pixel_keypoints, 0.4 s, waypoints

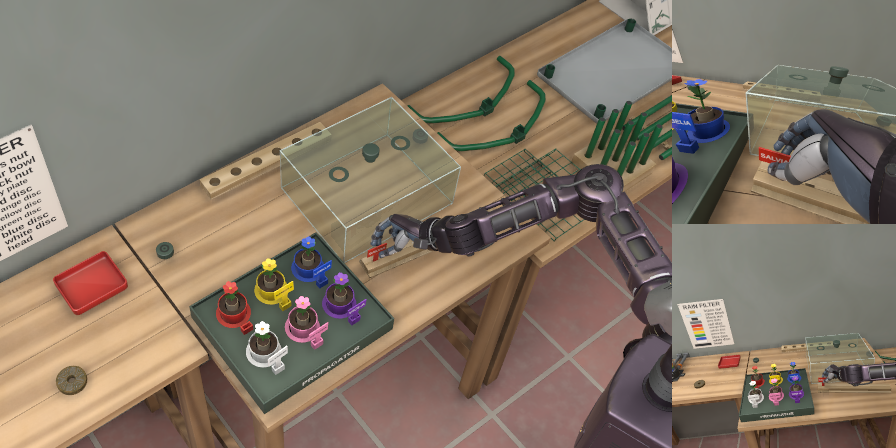R 91 47 1778, -59 60 54, -39 -80 46, 15, tips 13 25 105, 20 53 106, 5 53 105, -8 34 56, -18 33 50. Base. Camera 1511, 3 -60 -80

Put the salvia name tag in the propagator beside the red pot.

R581479500545539502541527498t499511500i500490500m500491500r500500500l500500500 B500500500
